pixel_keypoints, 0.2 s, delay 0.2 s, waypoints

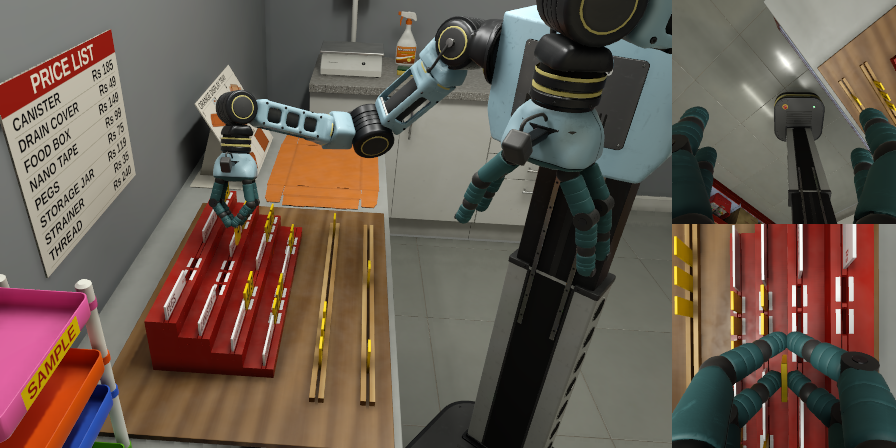R -203 -9 1092, -4 99 14, -100 -5 3, 0, tips 19 -4 131, 19 9 131, -19 9 131, -19 -8 131. L 198 5 555, -4 86 51, -73 -37 57, 112, tips 19 66 131, 19 -66 131, -19 -66 131, -19 66 131. Base. Camera 774, 4 -86 -51

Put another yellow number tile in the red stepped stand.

R389429506393517506383517506t500502499i500495499m500494498r500506498 L721338500636472500756545500 B500500500
